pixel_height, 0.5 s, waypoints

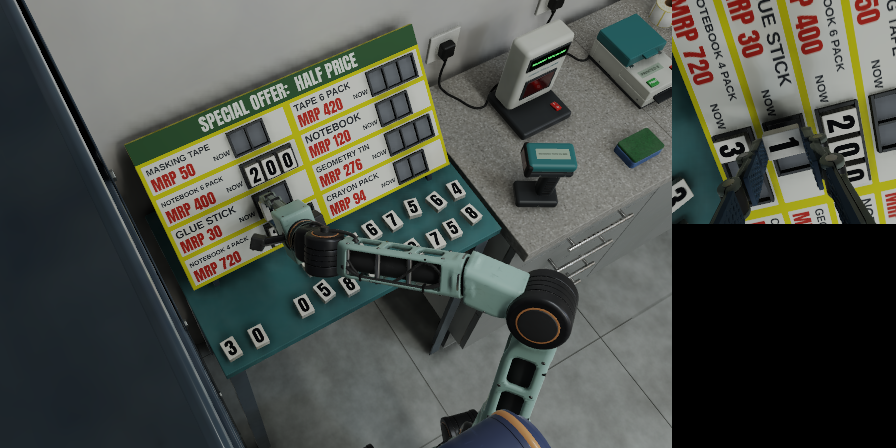R -107 1186 687, -37 65 66, -33 -76 57, 41. Base. Camera 1334, 1 87 48, 100 -2 0

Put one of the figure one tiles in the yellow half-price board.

R272208145501500500491 B500500500
